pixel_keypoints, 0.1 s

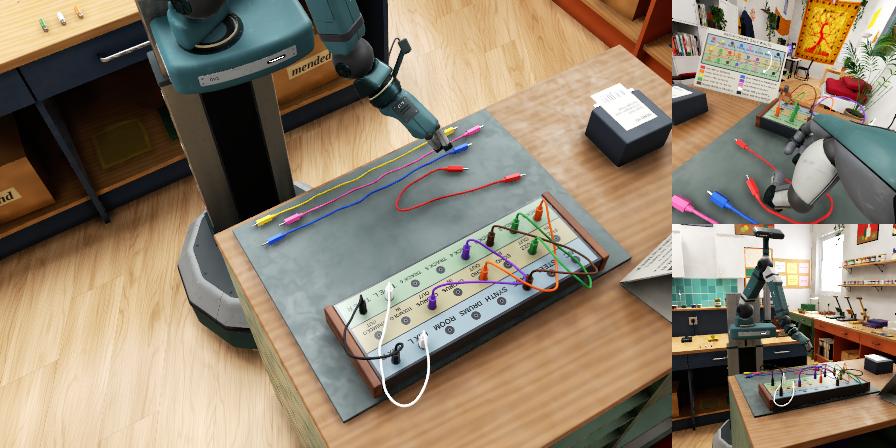R 200 -165 1358, 51 33 80, 47 67 -58, 17, tips 17 25 106, 17 69 107, 6 44 75. Base. Camera 1147, -7 -58 -81

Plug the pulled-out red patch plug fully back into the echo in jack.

R574359531596384529607404528t500500500i500500500m500500500 B500500500
